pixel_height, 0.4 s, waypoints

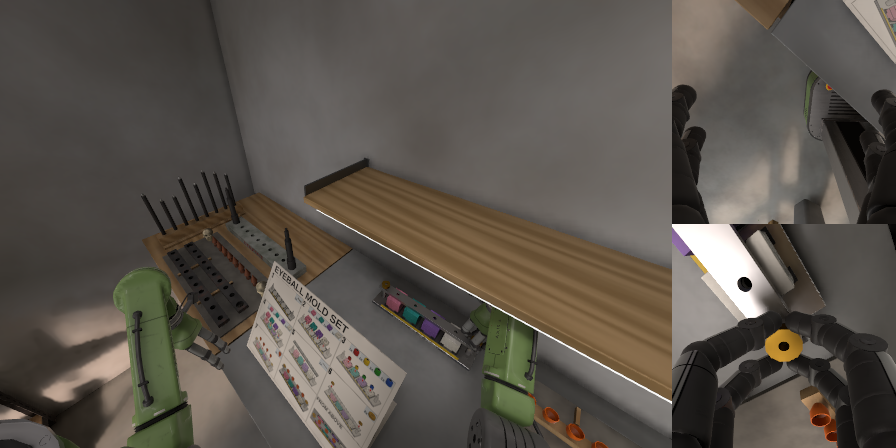R 397 657 338, 0 100 0, 97 0 26, 2, tips 19 -9 146, 18 9 145, -18 9 146, -18 -9 145. L -353 607 277, 0 100 0, 100 0 -7, 126, tips 18 74 147, 18 -74 147, -18 -74 147, -18 74 147. Base. Camera 744, 0 59 81, 100 0 0

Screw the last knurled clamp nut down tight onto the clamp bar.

R476340085500500500507t500496500i500505500m500504500r500497500 L193354137 B500500500
